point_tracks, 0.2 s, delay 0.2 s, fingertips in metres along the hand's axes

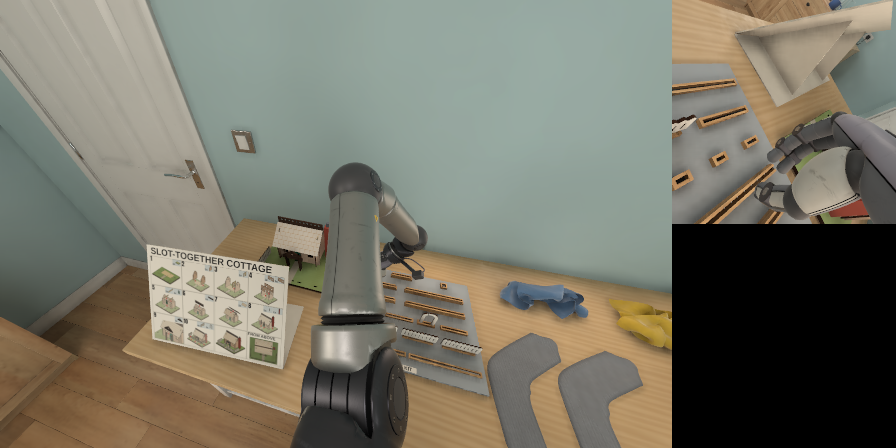R 110 181 699, -2 76 65, -100 3 -5, 18, tips 12 24 105, 20 55 105, 5 55 105, -8 34 55. Base. Head -75 40. Camera 711, 0 -77 -64
0: (375.2, 255.3, 0.621)
1: (376.2, 280.7, 0.700)
2: (364.0, 281.2, 0.698)
3 thumb: (0.012, 0.024, 0.105)
4 index: (0.020, 0.055, 0.105)
5 middle: (0.005, 0.055, 0.105)
6 ring: (-0.008, 0.034, 0.055)
base: (0.000, 0.000, 0.000)
head: (-1.301, 0.698)

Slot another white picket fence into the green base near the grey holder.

0: (374.2, 255.0, 0.622)
1: (375.6, 280.4, 0.701)
2: (363.4, 281.0, 0.699)
5 middle: (0.004, 0.054, 0.105)
base: (-0.022, 0.000, 0.000)
head: (-1.299, 0.699)
